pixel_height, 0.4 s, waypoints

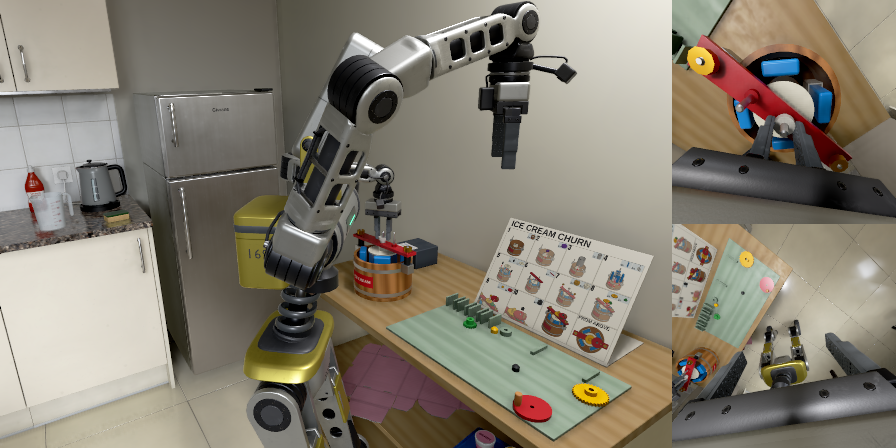R 283 137 804, 0 100 0, -18 0 -98, 110. L 147 517 1496, 0 100 0, -90 0 43, 26. Base. Camera 712, -1 30 95, 100 2 0

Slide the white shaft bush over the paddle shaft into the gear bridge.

R502154575 L382235192500500500474 B500500500
